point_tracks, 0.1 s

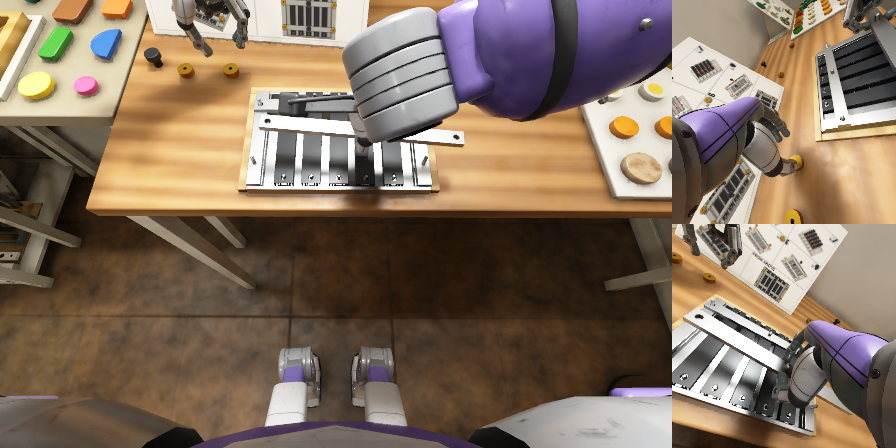R 39 -128 436, -2 36 93, 11 -93 36, 9, tips 18 30 107, 20 62 108, 6 45 63, -10 43 56. L -186 -297 500, 0 36 93, -90 41 -16, 38, tips 15 -20 125, 24 -73 125, 6 -73 126, -10 -40 66. Base. Head 0 69. Camera 434, 0 -36 -93
0: (373.6, 61.3, 0.324)
1: (361.4, 141.5, 0.430)
2: (363.0, 125.0, 0.441)
3: (0.018, 0.030, 0.107)
4: (0.020, 0.062, 0.108)
5: (0.006, 0.045, 0.063)
6: (-0.010, 0.043, 0.056)
10: (188.2, -44.6, 0.388)
11: (204.4, 47.4, 0.495)
12: (238.0, 36.2, 0.504)
13: (0.015, -0.020, 0.125)
14: (0.024, -0.073, 0.125)
15: (0.006, -0.073, 0.126)
16: (-0.010, -0.040, 0.066)
base: (0.000, 0.000, 0.000)
head: (-0.001, 1.200)

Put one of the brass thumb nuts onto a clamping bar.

0: (350.7, 77.3, 0.327)
1: (344.5, 150.4, 0.436)
2: (344.6, 138.8, 0.443)
3: (0.019, 0.041, 0.101)
4: (0.020, 0.051, 0.102)
10: (188.7, -35.8, 0.404)
11: (204.0, 51.1, 0.511)
12: (237.1, 40.8, 0.520)
14: (0.023, -0.074, 0.126)
16: (-0.010, -0.040, 0.065)
